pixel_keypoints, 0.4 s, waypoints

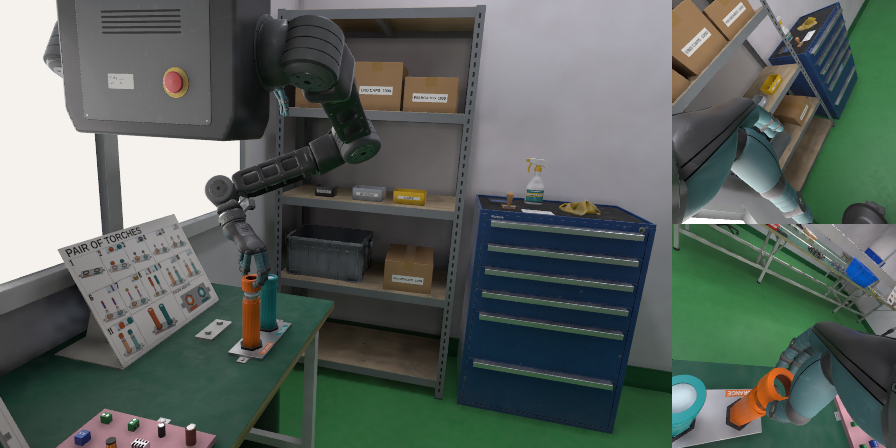R -202 131 1065, -4 97 23, 70 19 -68, 40, tips 15 18 124, 24 72 125, 7 73 125, -10 43 56. L -216 -378 1483, -5 97 23, -77 11 -63, 96, tips 15 12 123, 21 -106 124, 4 -106 125, -13 -107 122. Base. Camera 563, 4 -97 -22

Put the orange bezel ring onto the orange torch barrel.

R416516505410584498420592508t503536488i497482495m499482493r500500500 L436275500420329500450332500 B500500499
